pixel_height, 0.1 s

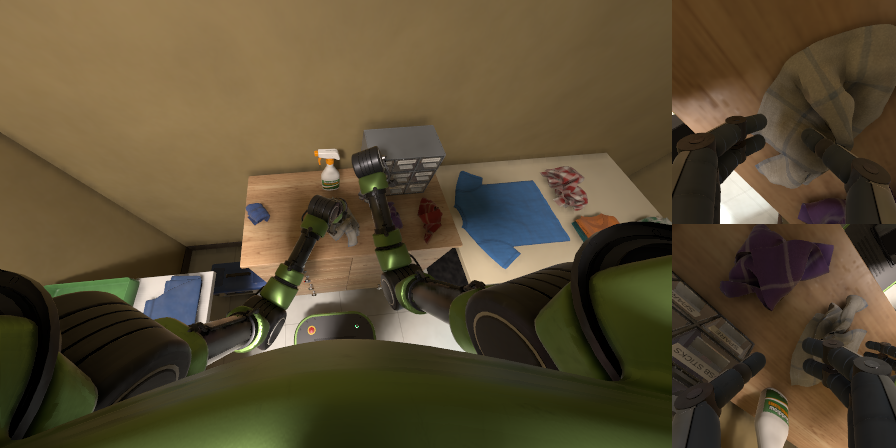R 126 692 486, 0 100 0, -54 0 -84, 36, tips 0 -27 145, 12 26 146, -12 26 146. L 2 802 404, 0 100 0, 55 0 83, 34, tips 0 26 146, 12 -25 146, -12 -26 146. Base. Camera 1015, 0 89 46, 100 0 0

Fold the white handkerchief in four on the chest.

R369192323500500500501t500500500i500500500m500500500 L336225204500502500501t500500500i500500500m500500500 B500500500
